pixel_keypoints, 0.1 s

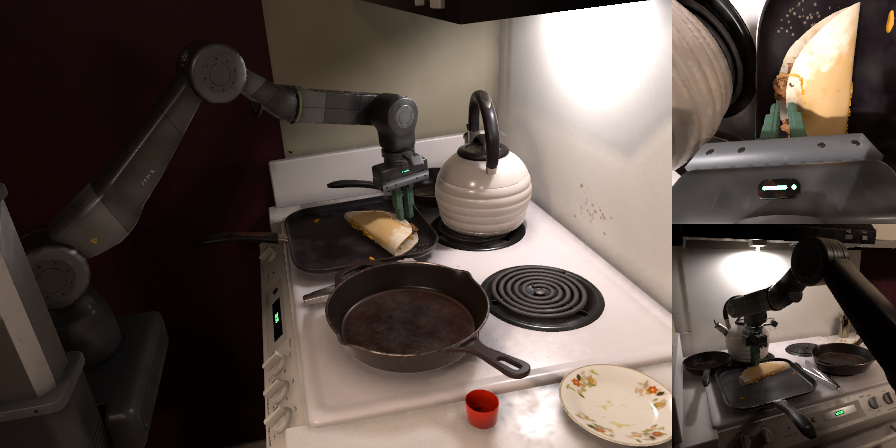R 151 -25 1190, 15 88 45, -91 30 -29, 12. Camera 557, -10 -90 -43

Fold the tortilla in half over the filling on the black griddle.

R560398494575469497561477496
